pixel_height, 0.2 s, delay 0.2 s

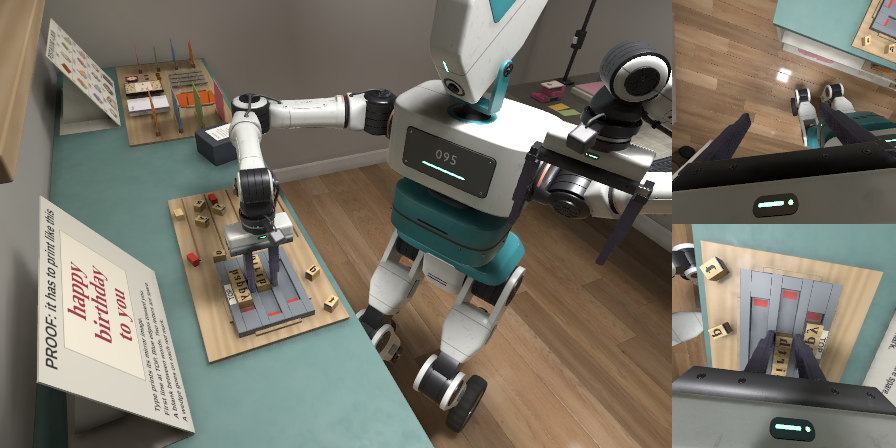R -127 736 690, 0 100 0, -92 0 -40, 38. L 366 444 538, 0 100 0, -77 0 64, 128. Base. Camera 779, 3 63 77, 100 -5 0

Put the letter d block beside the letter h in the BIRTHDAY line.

R263274066500510500500 B500500500
